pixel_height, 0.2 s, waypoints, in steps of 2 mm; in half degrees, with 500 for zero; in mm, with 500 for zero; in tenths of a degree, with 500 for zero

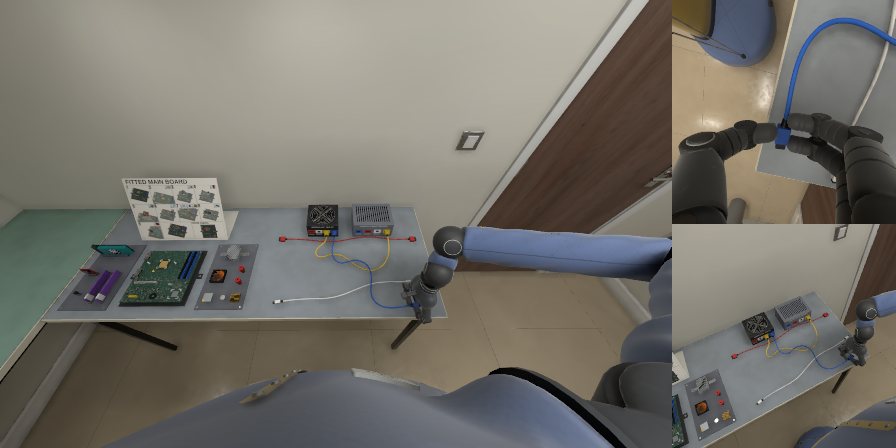R 288 843 297, 0 100 -1, -20 1 98, 10, tips 0 -18 159, 15 13 160, -15 14 160. Base. Camera 1699, 0 77 64, 100 0 0

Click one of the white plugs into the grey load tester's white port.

R412299418500498500490t500507497i500494497m500494497 B500500500
